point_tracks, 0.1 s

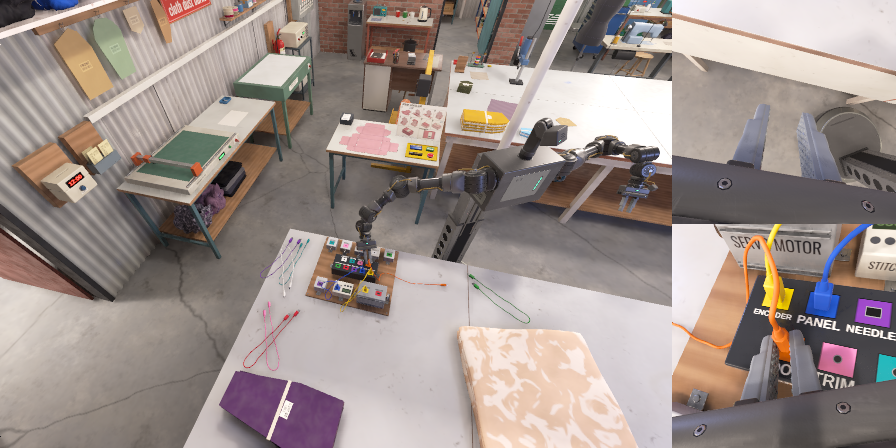R 186 217 1695, 13 99 3, -99 13 -10, 12. L 1519 -76 1544, -13 94 30, -97 -19 17, 27. Base. Camera 2391, -1 -66 -75
0: (364.7, 240.0, 1.692)
1: (370.0, 260.2, 1.697)
2: (364.6, 261.0, 1.693)
10: (634.1, 186.2, 1.508)
11: (619.1, 207.8, 1.548)
12: (629.2, 209.4, 1.540)
base: (0.000, 0.000, 0.000)

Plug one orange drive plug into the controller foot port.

0: (364.5, 240.8, 1.698)
1: (368.8, 261.1, 1.703)
2: (365.4, 261.6, 1.701)
10: (634.0, 186.2, 1.507)
11: (619.0, 207.8, 1.547)
12: (629.1, 209.4, 1.539)
